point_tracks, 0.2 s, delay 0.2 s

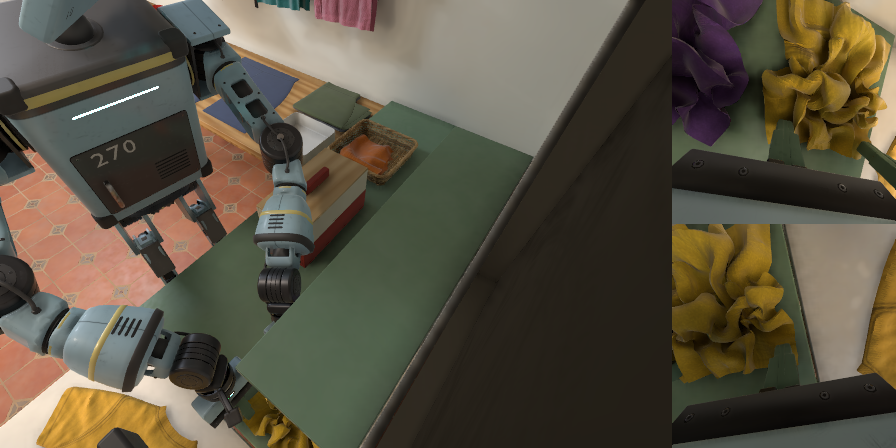R -185 391 701, 26 75 60, -61 61 -50, 0. L -84 302 775, 14 86 48, -59 46 -66, 0. Base. Camera 817, 1 -63 -78
0: (219.3, 383.8, 0.629)
1: (249.9, 406.3, 0.706)
2: (242.8, 414.9, 0.696)
10: (287.9, 316.0, 0.716)
11: (295.6, 357.2, 0.768)
12: (301.4, 351.0, 0.781)
base: (0.000, 0.000, 0.000)

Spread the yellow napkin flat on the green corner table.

0: (220.5, 385.1, 0.636)
1: (250.6, 407.4, 0.714)
2: (243.6, 415.8, 0.704)
10: (288.2, 317.8, 0.724)
11: (295.9, 358.6, 0.775)
12: (301.6, 352.3, 0.788)
